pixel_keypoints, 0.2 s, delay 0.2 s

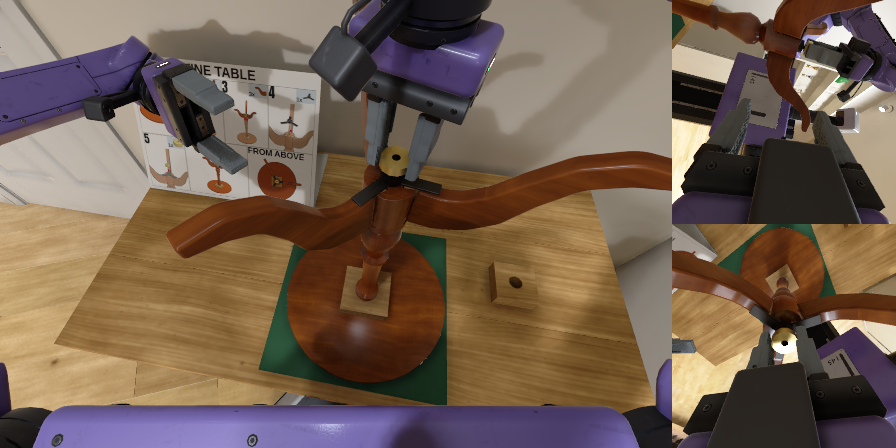R 60 -67 314, 0 54 84, 86 42 -27, 31. L -135 -108 395, 75 55 -36, 5 -60 -80, 80. Base. Head 0 58. Camera 639, 0 -53 -85

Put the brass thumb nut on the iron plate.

R592211492557389493562413503 L336309500 B500500500
